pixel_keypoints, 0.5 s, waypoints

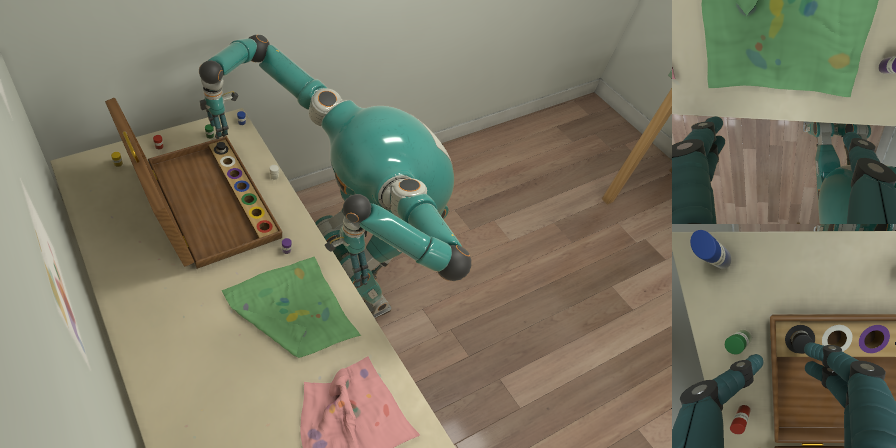R -407 -327 2086, -8 62 78, 51 70 -51, 45, tips 0 -32 146, 12 30 146, -12 31 147. L 35 106 1732, -8 62 78, -47 -71 52, 126, tips 0 75 145, 12 -74 147, -12 -74 147. Base. Camera 1554, 8 -62 -78

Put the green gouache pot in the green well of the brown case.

R369297521368328521376348519t500500500i500500500m500501500 L515516500 B500500500
